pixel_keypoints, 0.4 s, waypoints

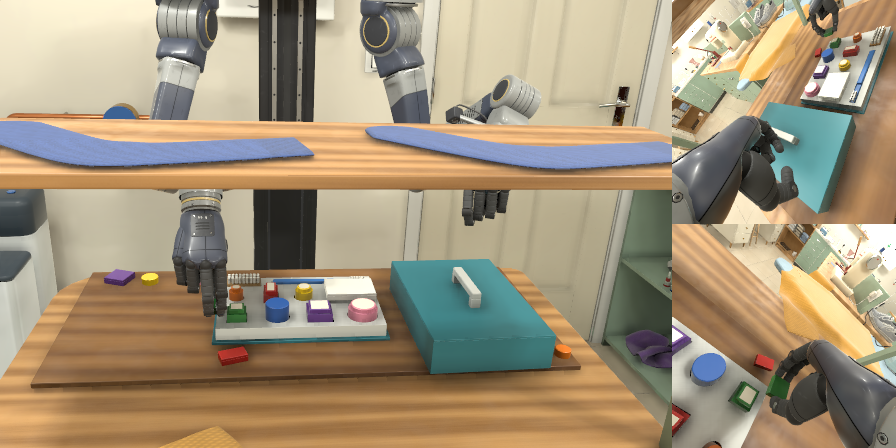R -185 119 971, -4 94 35, 18 35 -92, 25, tips 15 24 124, 24 64 126, 6 65 125, -10 41 57, -21 40 52. L 244 1 1123, -4 93 36, 48 -30 83, 11, tips 18 -28 107, 17 -66 108, 6 -44 74, -10 -40 66, -21 -39 60. Base. Camera 541, 4 -93 -35

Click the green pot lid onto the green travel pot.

R399495532400595523400608538t501512497i499494498m500495498r499502499l500501499 L645400500639494502634504498t500500500i500500500m500500500r500500499l500500500 B500500500
